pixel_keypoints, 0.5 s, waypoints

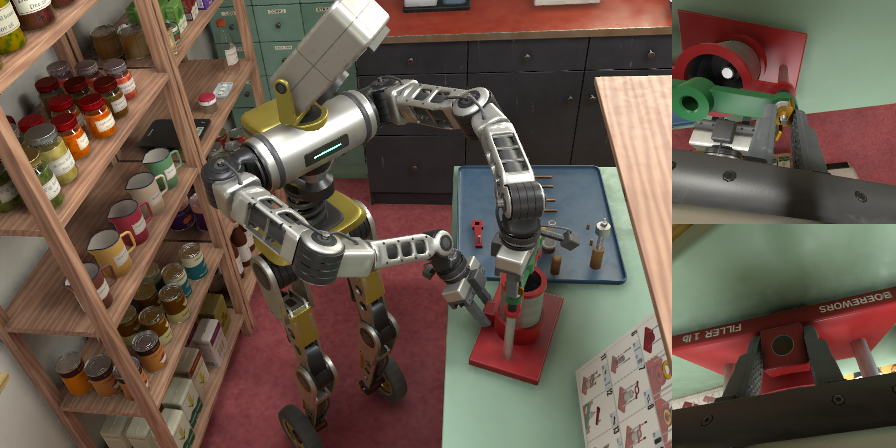R 334 197 1419, 60 74 31, 44 -63 64, 39. L 334 118 1209, 11 75 65, -50 61 -62, 16. Base. Camera 2031, -11 -75 -65

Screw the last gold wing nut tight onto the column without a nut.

R620573500647643503652620497 L681522500670596507682589493
